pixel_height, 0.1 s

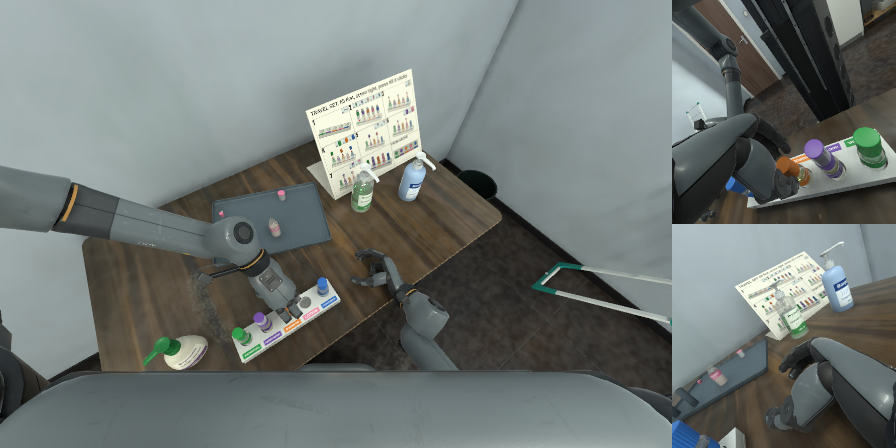R 63 689 301, -89 40 24, 26 -1 97, 54, tips 17 11 124, 27 82 125, 6 82 124, -13 40 66. L -131 635 176, 1 100 -2, -76 2 65, 33, tips 17 -22 123, 26 -72 125, 6 -72 124, -13 -40 67. Base. Head 0 57. Camera 727, 0 84 55, 100 0 0

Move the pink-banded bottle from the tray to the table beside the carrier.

R357266039500500500501t500500500i500501500m500500500r500500500 L279305105500500500490t501489498i499506499m500505499r500500500 B500500500
